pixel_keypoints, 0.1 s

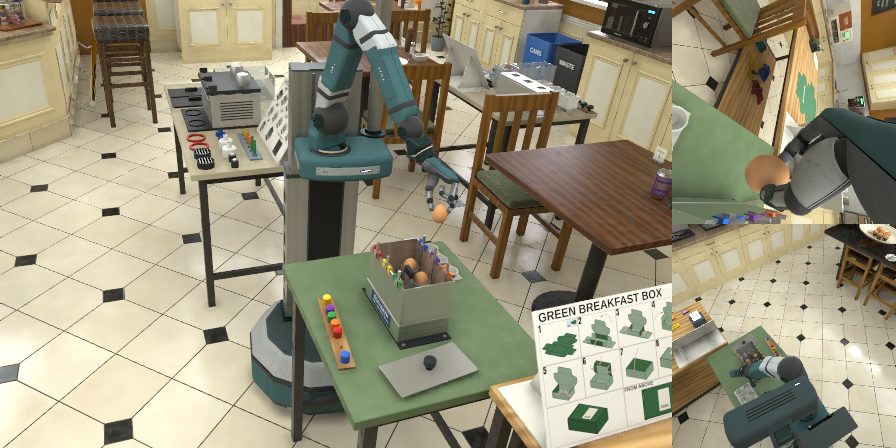R 293 -46 1634, -14 99 -3, 98 13 -14, 18, tips 15 24 124, 15 69 125, 7 44 63. Base. Camera 1033, 5 -86 -51

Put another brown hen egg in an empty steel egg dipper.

R606418468593481468602483468t501510498i501490498m500500500 B500500500
